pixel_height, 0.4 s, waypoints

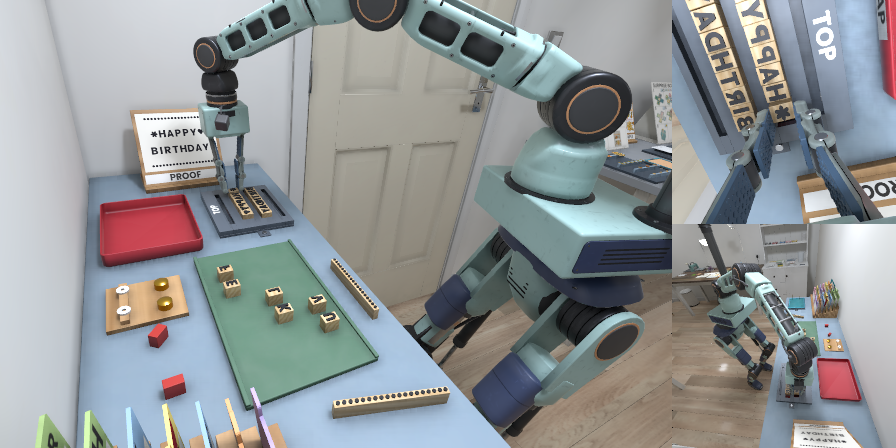R -214 377 842, 6 100 3, -88 7 -47, 23. Base. Camera 427, 4 48 87, 100 -9 0

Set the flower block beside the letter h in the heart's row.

R232184043497500507490 B500500500
